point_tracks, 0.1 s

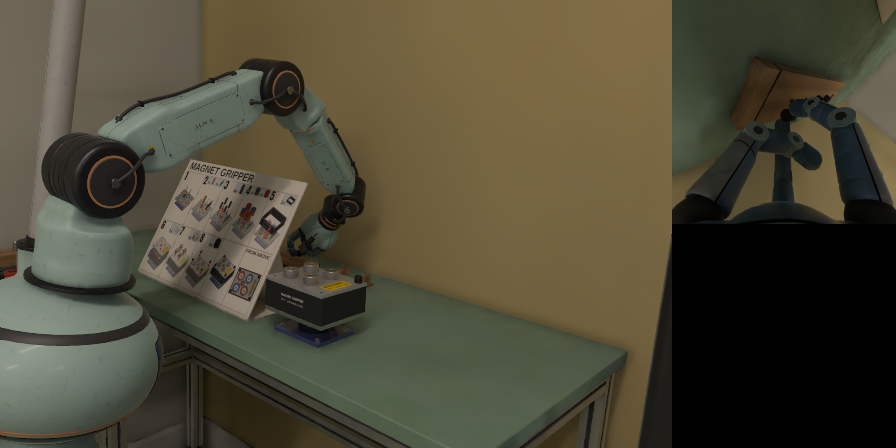R -88 74 1638, -47 55 69, -41 -83 38, 21, tips 0 27 100, 15 6 145, -11 4 144. Base. Camera 472, 5 -98 -22
0: (321.7, 226.7, 1.555)
1: (303.2, 259.5, 1.630)
2: (296.8, 245.6, 1.646)
3: (0.000, 0.027, 0.100)
4: (0.015, 0.006, 0.145)
5: (-0.011, 0.004, 0.144)
base: (0.000, 0.000, 0.000)

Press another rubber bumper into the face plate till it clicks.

0: (322.0, 222.2, 1.553)
1: (302.2, 252.8, 1.631)
2: (298.1, 243.9, 1.641)
3: (0.000, 0.027, 0.099)
4: (0.010, 0.006, 0.143)
5: (-0.007, 0.004, 0.142)
